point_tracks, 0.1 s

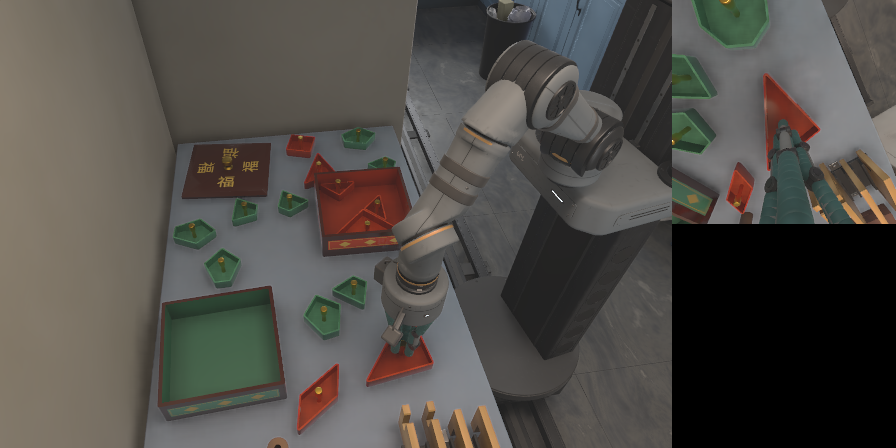R 122 219 921, -1 69 72, 96 -19 19, 13. Base. Camera 856, 0 -69 -73
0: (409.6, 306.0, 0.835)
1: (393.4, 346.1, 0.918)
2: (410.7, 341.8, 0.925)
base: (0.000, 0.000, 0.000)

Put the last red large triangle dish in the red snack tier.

0: (409.4, 305.7, 0.834)
1: (394.2, 345.6, 0.918)
2: (409.5, 341.8, 0.924)
